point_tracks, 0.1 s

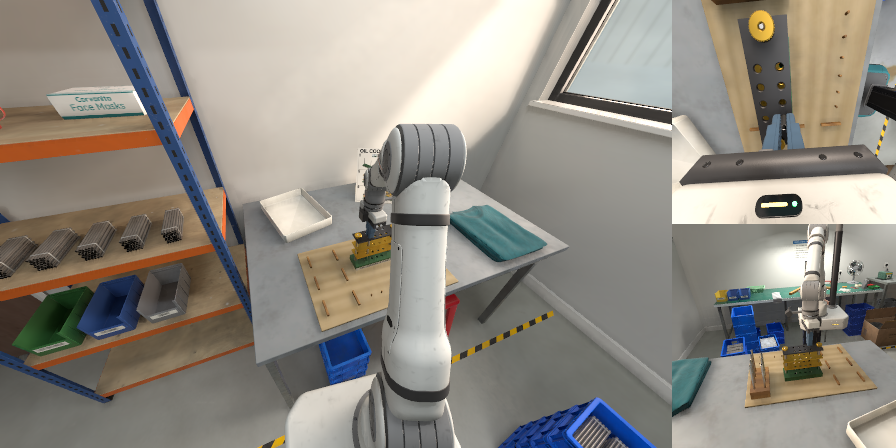R 126 35 832, 1 77 64, 36 60 -72, 7. Base. Camera 1559, 0 -77 -64
0: (372.3, 206.1, 0.756)
1: (367.3, 230.2, 0.842)
2: (370.7, 234.8, 0.822)
base: (0.000, 0.000, 0.000)

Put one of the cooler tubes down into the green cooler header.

0: (372.1, 207.4, 0.759)
1: (367.6, 232.0, 0.842)
2: (370.1, 235.4, 0.828)
